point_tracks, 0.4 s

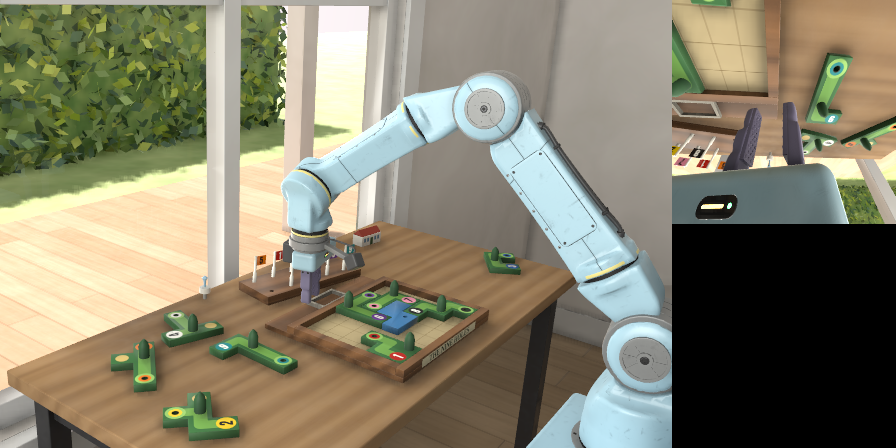R -49 123 1289, -5 95 31, -35 28 -89, 26. Base. Camera 1407, 5 -95 -31
0: (309.0, 228.3, 1.251)
1: (311.6, 288.8, 1.309)
2: (301.3, 298.6, 1.268)
base: (0.000, 0.000, 0.000)

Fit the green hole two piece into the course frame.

0: (273.6, 252.9, 1.169)
1: (275.4, 315.8, 1.229)
2: (268.7, 328.2, 1.185)
